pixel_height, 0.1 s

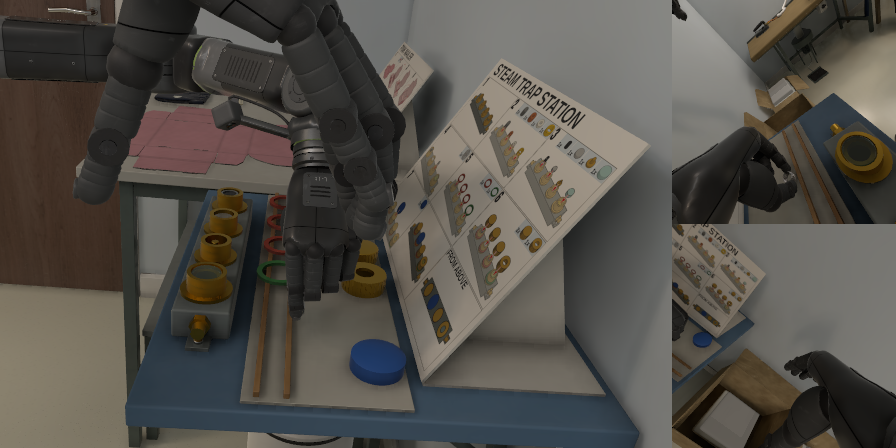R -36 104 260, 0 100 0, 99 0 12, 96, tips 15 -12 123, 21 106 124, 4 106 125, -13 107 122, -28 104 102. L -3 341 553, 0 100 0, -8 0 100, 4, tips 15 -32 125, 16 -59 126, 7 -43 71, -10 -40 63, -21 -39 57. Base. Camera 386, 5 41 91, 99 -11 0

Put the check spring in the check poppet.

R228183282500500500500 L271264067500468500496t500495499i501506499m500500498r500499499l500499499 B500500500
